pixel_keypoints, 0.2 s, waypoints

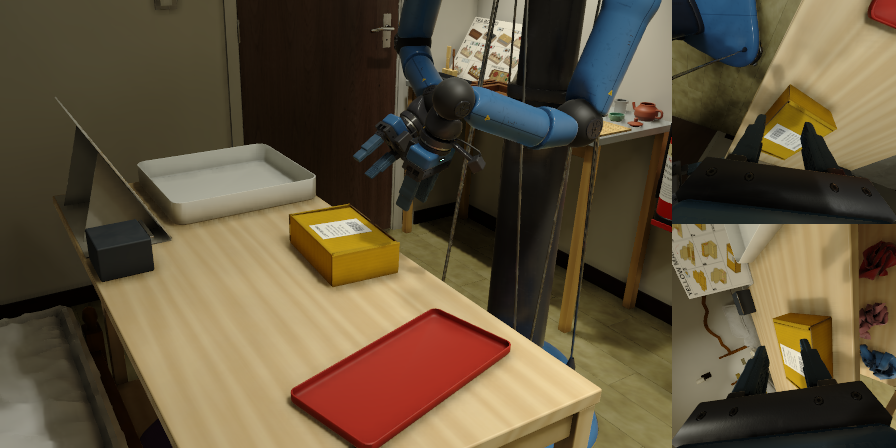R 68 -136 1566, -74 66 -9, 52 66 55, 44. L 152 -51 1348, -26 77 58, -65 30 -70, 50. Base. Camera 663, 0 -92 -40

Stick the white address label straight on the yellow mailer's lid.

R567359500 L596384499565468499585453499 B500500500
